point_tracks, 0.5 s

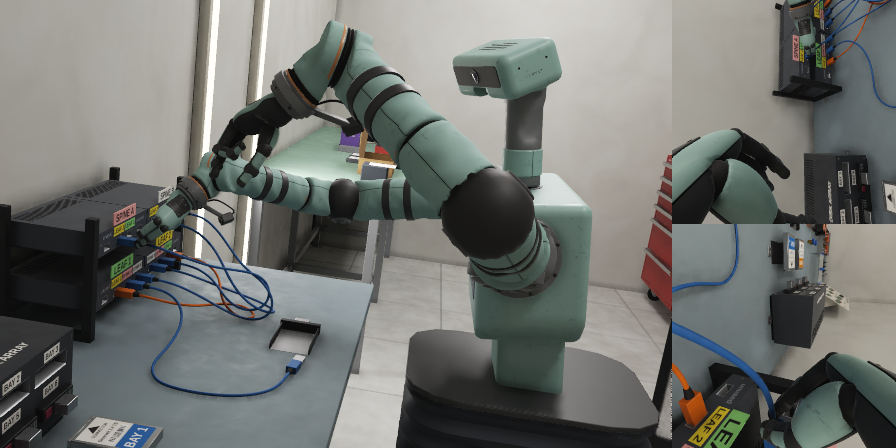R -359 34 1366, -77 59 24, -13 21 -97, 0, tips 14 28 104, 15 44 105, 5 37 55. L -135 -63 945, -43 89 -16, 73 24 -64, 26, tips 13 -13 104, 13 -66 106, 5 -37 63. Base. Camera 561, 11 -97 -23
0: (187.0, 202.8, 1.338)
1: (141.5, 240.4, 1.376)
2: (137.3, 243.0, 1.357)
3: (0.014, 0.028, 0.104)
4: (0.015, 0.044, 0.105)
5: (0.005, 0.037, 0.055)
10: (270.7, 91.9, 0.965)
11: (240.3, 176.7, 0.931)
12: (217.0, 169.6, 0.960)
13: (0.013, -0.013, 0.104)
14: (0.013, -0.066, 0.106)
15: (0.005, -0.037, 0.063)
base: (0.000, 0.000, 0.000)

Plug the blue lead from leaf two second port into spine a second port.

0: (187.9, 204.4, 1.339)
1: (142.5, 241.7, 1.378)
2: (138.2, 244.3, 1.358)
3: (0.014, 0.035, 0.102)
4: (0.015, 0.041, 0.103)
5: (0.005, 0.037, 0.056)
10: (267.8, 92.4, 0.966)
11: (237.4, 177.1, 0.932)
12: (214.3, 170.1, 0.961)
14: (0.013, -0.066, 0.105)
15: (0.005, -0.037, 0.062)
